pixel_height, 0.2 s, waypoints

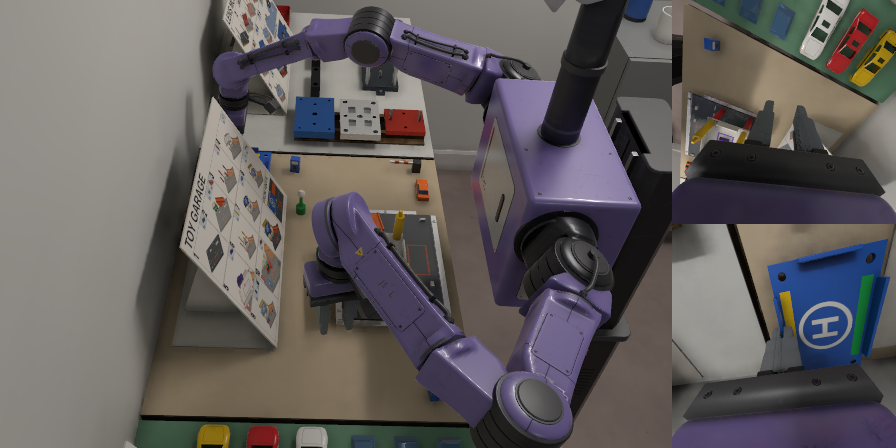R -179 1020 1308, -1 100 0, 0 0 -100, 3. L 47 855 668, 0 100 0, -96 0 -26, 30. Base. Camera 1058, 4 69 72, 100 -6 0

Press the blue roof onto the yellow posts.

R235125098500500500497 L334320203500500500500 B500500500
